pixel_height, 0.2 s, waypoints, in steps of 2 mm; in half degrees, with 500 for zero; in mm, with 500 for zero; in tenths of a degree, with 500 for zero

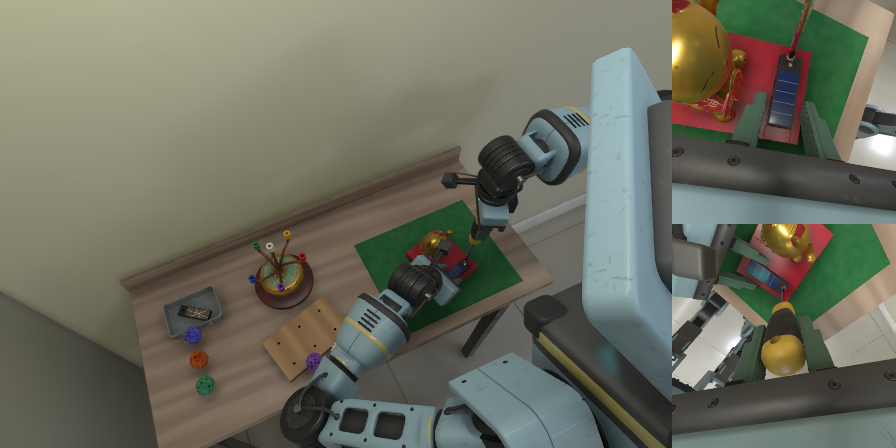R 250 787 474, 1 100 0, 10 0 100, 33. L 203 944 437, 53 73 43, 61 2 -79, 37. Base. Camera 1769, -6 84 53, 100 7 0

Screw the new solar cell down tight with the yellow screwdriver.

R480226491500500500482 L448274413
